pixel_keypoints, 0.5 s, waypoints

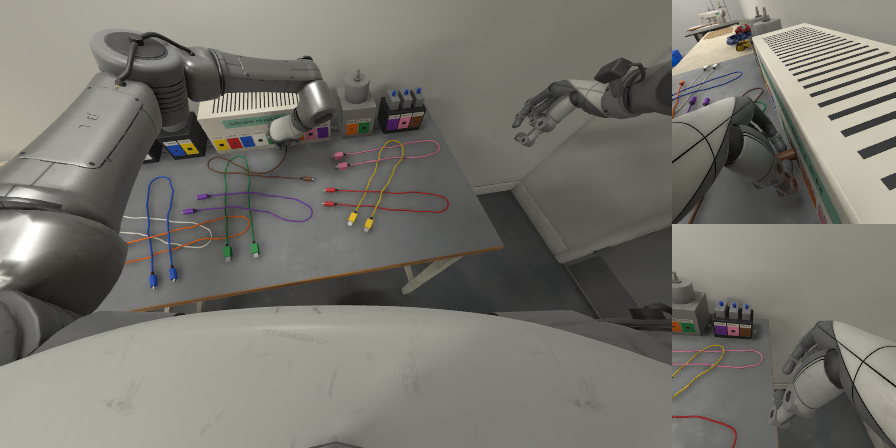R 392 -200 487, -33 36 87, 26 -85 45, 13, tips 16 30 122, 18 71 124, 7 47 80, -11 43 72. L -166 -277 751, -6 9 99, 99 -15 8, 4, tips 18 -37 121, 19 -65 123, 7 -48 68, -11 -47 60. Base. Head 0 62. Camera 1389, 0 -47 -88

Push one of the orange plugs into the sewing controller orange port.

R750286500679367503677355497t500500500i500500500m500500500r500500500 L443347501454375501444376500t499506501i499494501m500501511r500502509
